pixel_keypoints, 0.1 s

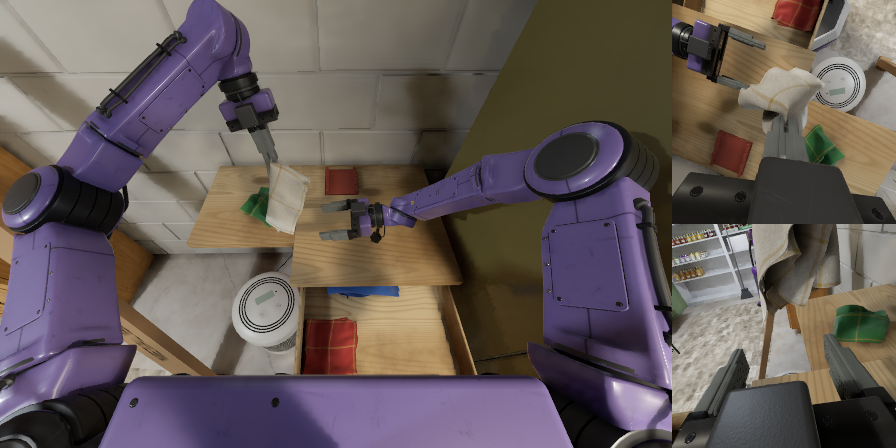R -29 -7 617, -98 12 17, 0 -81 58, 84. L -145 -150 497, 21 72 66, -97 24 5, 3. Base. Head 0 54. Camera 1530, 0 -58 -81

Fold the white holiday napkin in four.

R530489502485517497487477496 L409310499428401500440395499 B500500500 E500499
